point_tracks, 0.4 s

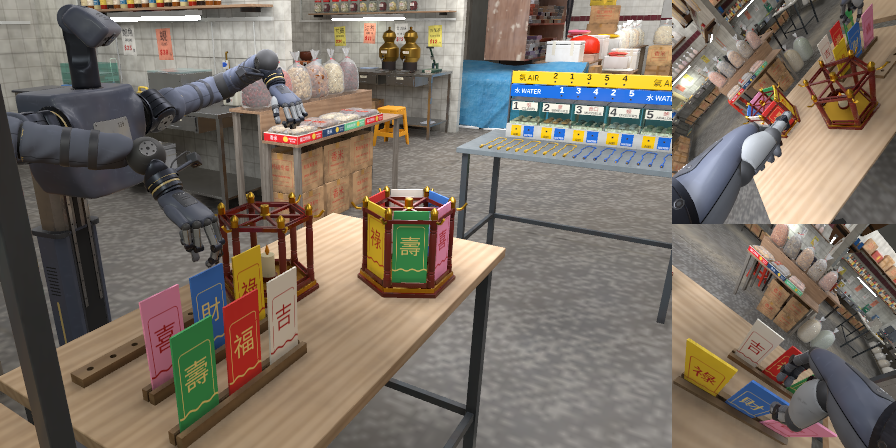R -257 64 1075, 5 95 31, 83 13 -54, 30, tips 15 25 124, 23 70 125, 6 69 126, -10 40 66, -21 40 59. L -156 -280 1660, 1 94 34, -61 -26 75, 0, tips 64 -96 80, 22 -63 93, 5 -64 98, -12 -60 93, -30 -54 80. Base. Camera 652, -1 -94 -34
0: (194.5, 196.4, 1.038)
1: (193.8, 253.8, 1.089)
2: (211.8, 257.9, 1.062)
3: (0.015, 0.025, 0.124)
4: (0.023, 0.070, 0.125)
5: (0.006, 0.069, 0.126)
6: (-0.010, 0.040, 0.066)
7: (-0.021, 0.040, 0.059)
10: (281.1, 88.8, 1.620)
11: (281.2, 129.3, 1.668)
12: (284.8, 130.2, 1.653)
13: (0.064, -0.096, 0.080)
14: (0.022, -0.063, 0.093)
15: (0.005, -0.064, 0.098)
16: (-0.012, -0.060, 0.093)
17: (-0.030, -0.054, 0.080)
base: (0.000, 0.000, 0.000)

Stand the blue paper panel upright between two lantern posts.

0: (196.2, 209.7, 1.047)
1: (197.6, 266.6, 1.095)
2: (211.3, 270.0, 1.074)
3: (0.015, 0.031, 0.123)
4: (0.023, 0.066, 0.125)
5: (0.006, 0.062, 0.125)
7: (-0.021, 0.040, 0.060)
10: (281.3, 89.0, 1.619)
11: (281.3, 129.4, 1.668)
12: (284.9, 130.3, 1.653)
16: (-0.012, -0.059, 0.093)
